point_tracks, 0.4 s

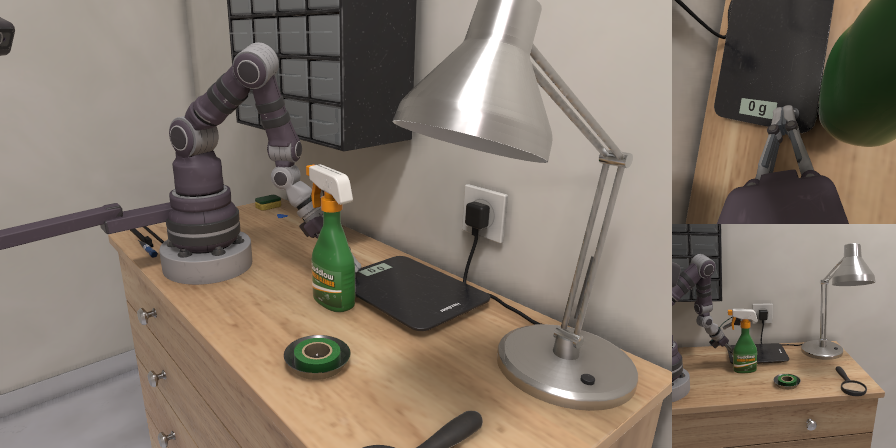R 26 69 915, 59 80 5, -51 43 -74, 0. Camera 1142, -2 -94 -34
0: (308.8, 207.4, 0.909)
1: (352.7, 260.2, 0.923)
2: (347.0, 265.7, 0.908)

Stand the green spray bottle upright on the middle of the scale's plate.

0: (308.5, 201.5, 0.905)
1: (352.7, 254.5, 0.919)
2: (346.9, 260.1, 0.904)
